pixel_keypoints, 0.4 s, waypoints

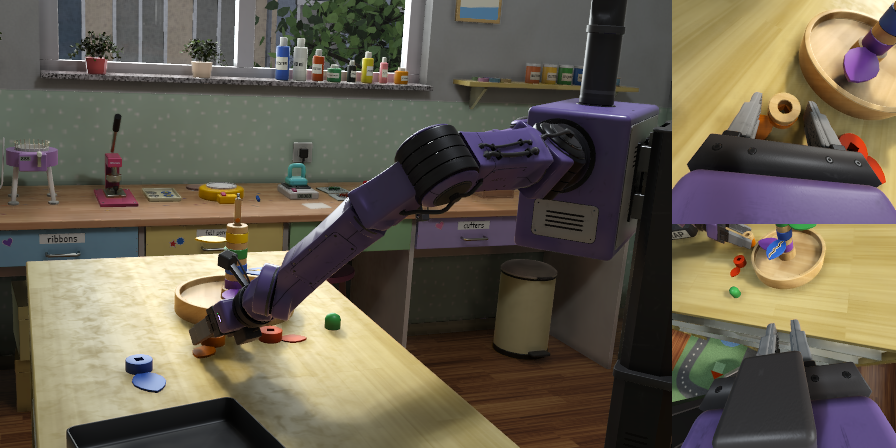R 63 1 1771, -65 65 -40, -65 -21 73, 20. L -210 185 1437, -57 39 73, 75 -11 65, 60. Camera 543, 6 -97 -23

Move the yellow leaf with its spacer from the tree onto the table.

R564446500 L424530502402563499366575494
